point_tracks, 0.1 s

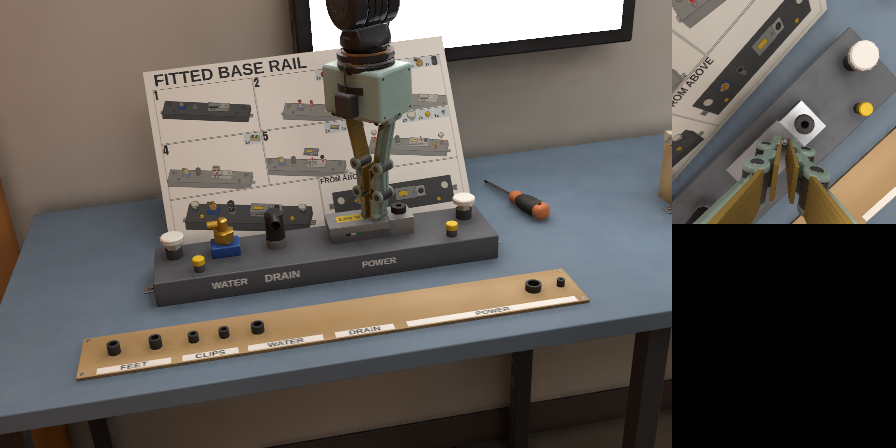R 63 -33 1353, 7 89 44, 74 25 -63, 7. Base. Camera 677, -6 -89 -45
0: (369.2, 135.7, 1.299)
1: (366.7, 201.3, 1.361)
2: (379.1, 205.1, 1.344)
base: (0.000, 0.000, 0.000)

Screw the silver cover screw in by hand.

0: (368.7, 135.6, 1.300)
1: (369.0, 200.7, 1.362)
2: (375.0, 204.9, 1.346)
